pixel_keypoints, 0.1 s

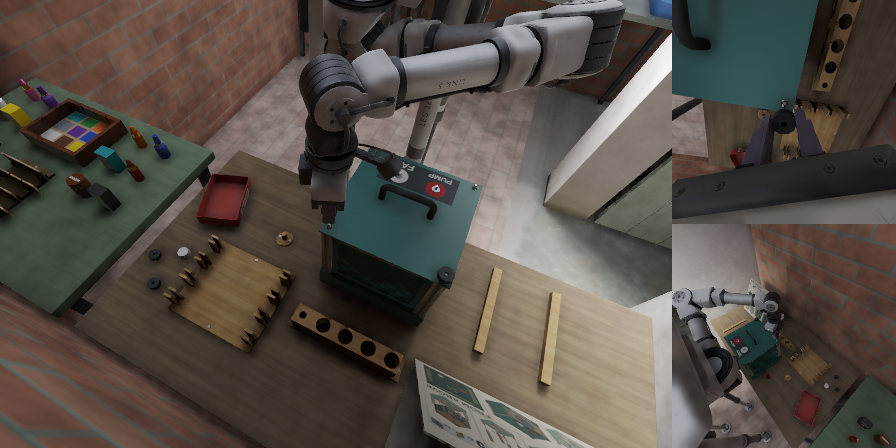R -11 -25 559, -3 54 84, -5 84 -54, 26. Base. Camera 748, 3 -54 -84

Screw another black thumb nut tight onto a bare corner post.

R494409515494468507492493517 B500500500
